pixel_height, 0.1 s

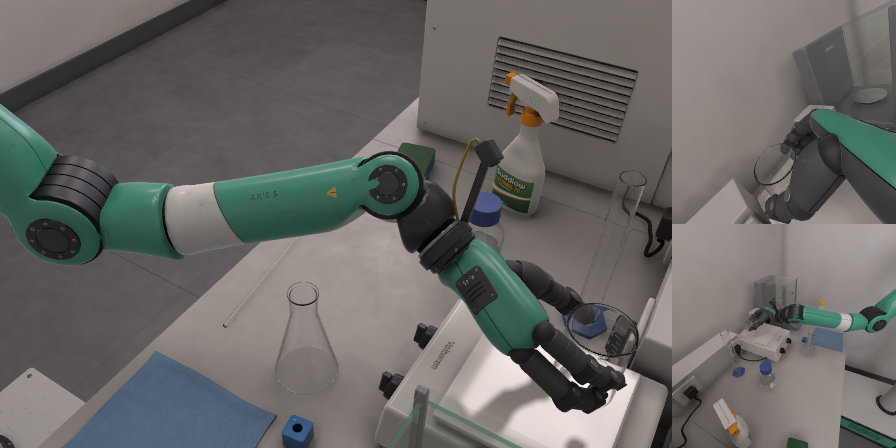R 264 559 458, 84 55 -1, -2 1 -100, 71, tips 22 11 154, 30 102 155, 6 102 155. Camera 727, 0 65 76, 100 0 0

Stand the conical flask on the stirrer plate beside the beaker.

R590345169500500500523t499488500i500514500m500514500
